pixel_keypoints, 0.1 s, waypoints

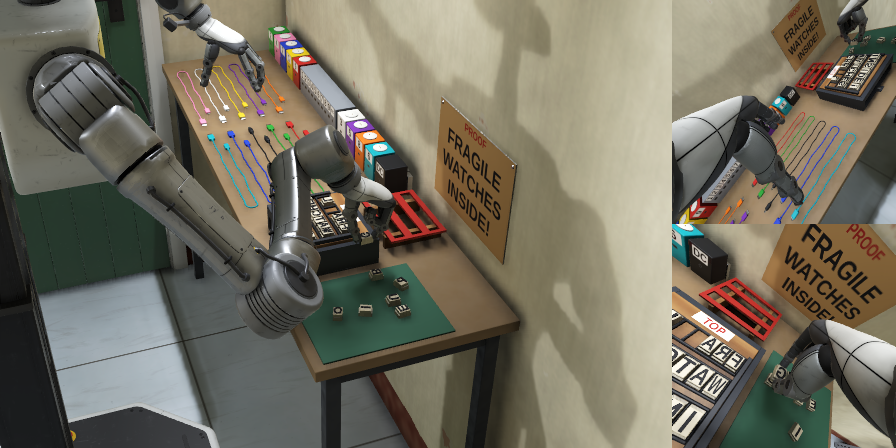R 59 20 1674, -7 84 53, 92 -15 35, 10, tips 16 33 134, 16 69 136, 7 49 68, -11 47 60. L -237 -314 1925, 0 83 56, -100 -5 7, 104, tips 9 10 133, 25 -112 135, 6 -113 135, -11 -113 131. Base. Camera 1048, 0 -83 -56

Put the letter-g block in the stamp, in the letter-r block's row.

R522412523513492522522489521t500509497i501491498m500500500r500500500 L390214500367289499421291500 B500500500
